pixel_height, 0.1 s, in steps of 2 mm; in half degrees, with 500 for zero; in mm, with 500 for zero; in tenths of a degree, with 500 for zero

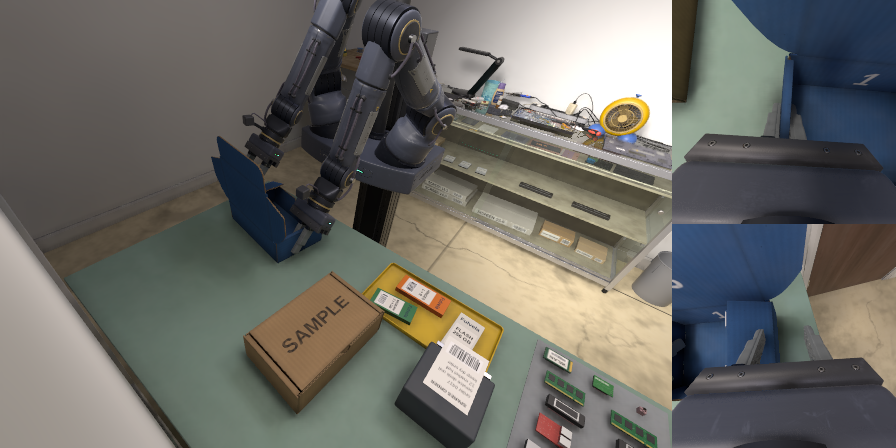R -209 484 767, -46 78 -41, -67 0 74, 56. L -56 560 580, -44 80 -41, -68 0 73, 9. Base. Camera 1405, 6 63 77, 100 -10 0

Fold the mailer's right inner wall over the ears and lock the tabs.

R248180459500500500501 L293248420498500501497 B500500500
